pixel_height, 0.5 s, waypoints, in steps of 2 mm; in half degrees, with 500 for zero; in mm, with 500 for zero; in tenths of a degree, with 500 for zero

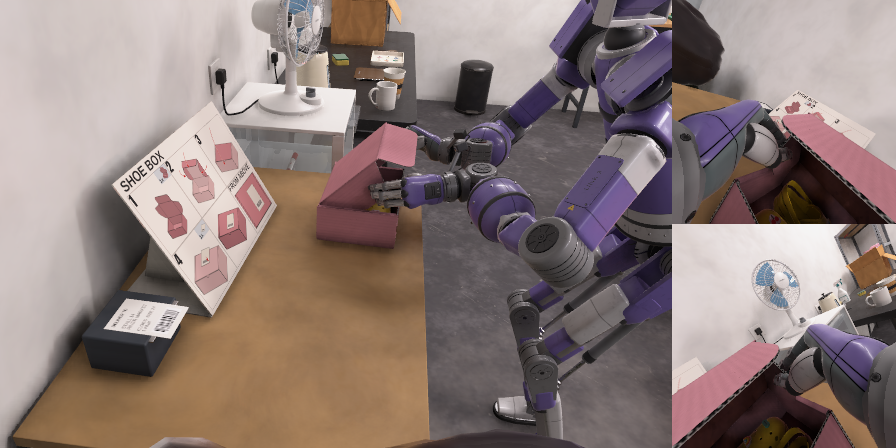R 143 545 1213, -94 30 -14, -22 -25 94, 0, tips 18 39 123, 21 54 127, 4 50 125, -12 44 120. L 108 546 1006, -85 31 43, 51 24 82, 0, tips 16 -43 123, 18 -58 127, 4 -54 126, -12 -46 120. Base. Camera 1472, 2 54 84, 100 -3 0

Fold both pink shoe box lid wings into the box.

R385154456502499504500t499528486i497475489m500493497r500499499 L378191457500501505501t497475487i501524490m501509496r500501499 B500500500
